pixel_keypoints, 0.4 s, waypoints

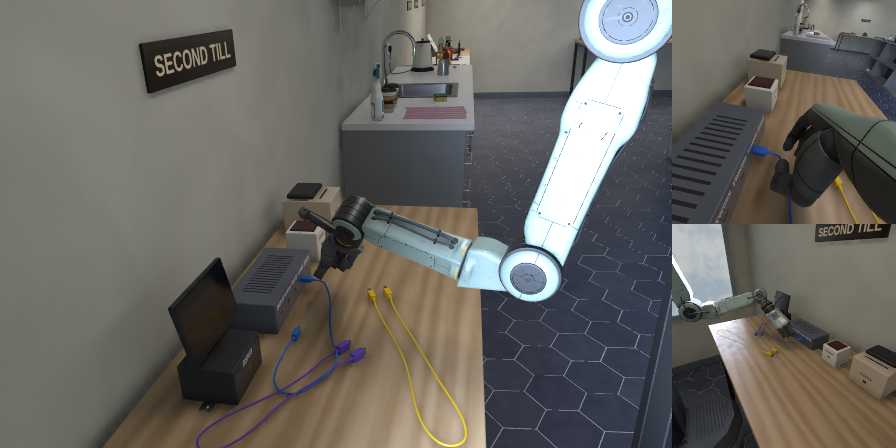R -30 114 1280, -40 78 48, 36 -35 87, 7, tips 23 38 129, 24 75 130, 8 52 89, -13 48 79. Base. Camera 668, -5 -92 -38

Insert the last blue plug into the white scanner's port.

R493550415469611428480604429t500497499i499503500m500500500r500500499 B500500500
